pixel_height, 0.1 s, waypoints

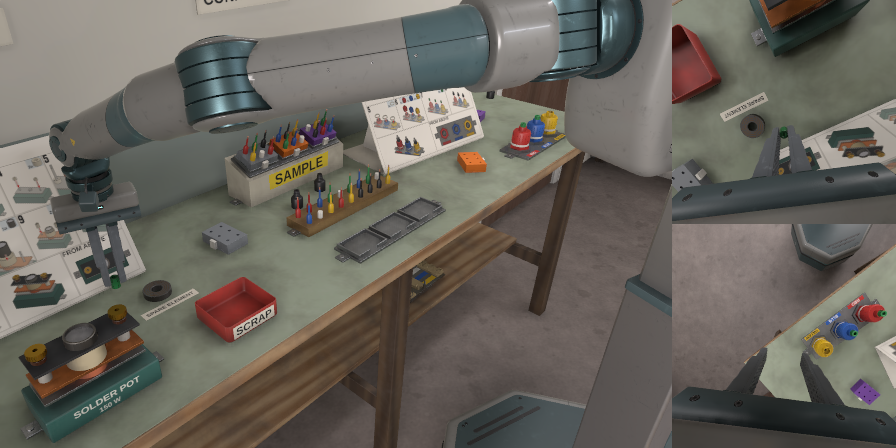R 777 452 1604, 0 100 0, -100 0 1, 62. L -398 592 801, 0 100 0, -88 0 -48, 14. Base. Camera 651, 0 52 86, 100 0 0

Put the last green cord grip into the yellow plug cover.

R602072199500499500500 L164243112501500500495 B500500500
